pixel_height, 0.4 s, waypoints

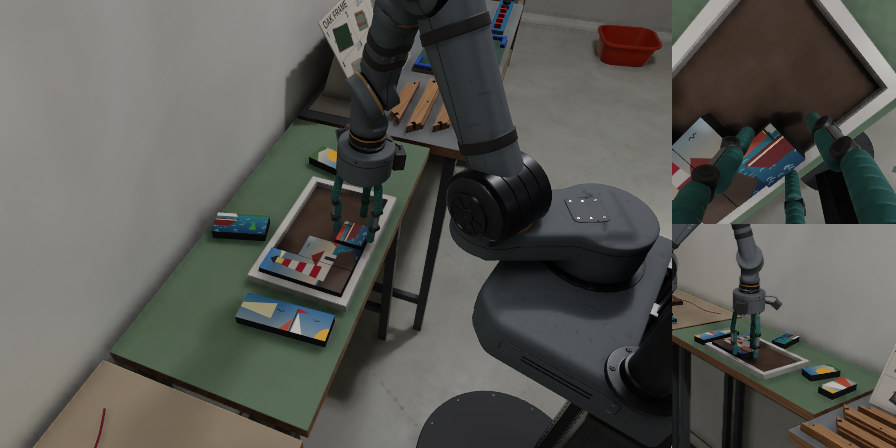R 38 710 702, -6 100 -1, 37 3 93, 65. Base. Camera 756, 0 71 70, 100 1 0

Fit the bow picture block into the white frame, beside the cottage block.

R356226038500500500497 B500500500
